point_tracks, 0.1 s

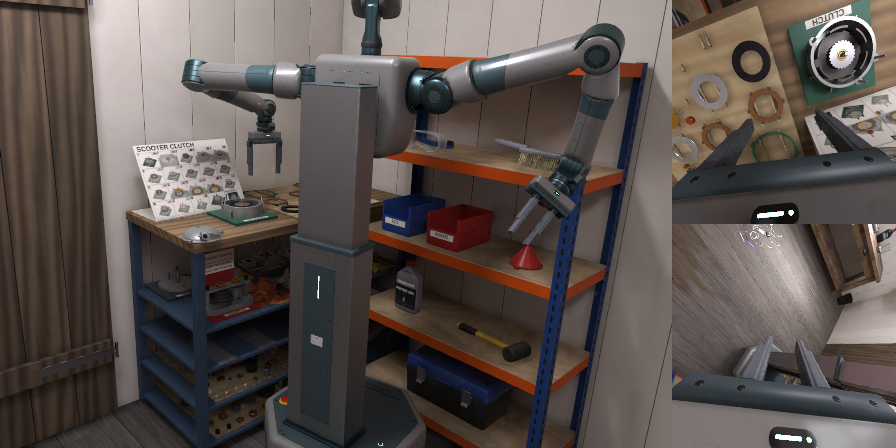R 504 32 1558, -64 75 -15, -76 -65 -2, 42. L -296 -218 2357, -4 96 27, -83 12 -55, 115. Base. Camera 1470, 4 -96 -28
0: (544.8, 201.9, 1.576)
1: (527.6, 241.9, 1.559)
2: (510.6, 227.2, 1.558)
10: (263.7, 141.4, 2.325)
11: (248.7, 171.6, 2.320)
12: (277.9, 169.3, 2.394)
base: (0.000, 0.000, 0.000)

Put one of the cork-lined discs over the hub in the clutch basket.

0: (544.8, 201.8, 1.576)
1: (527.7, 241.9, 1.559)
2: (510.5, 227.0, 1.558)
10: (271.9, 137.1, 2.383)
11: (258.3, 166.8, 2.373)
12: (284.3, 164.0, 2.460)
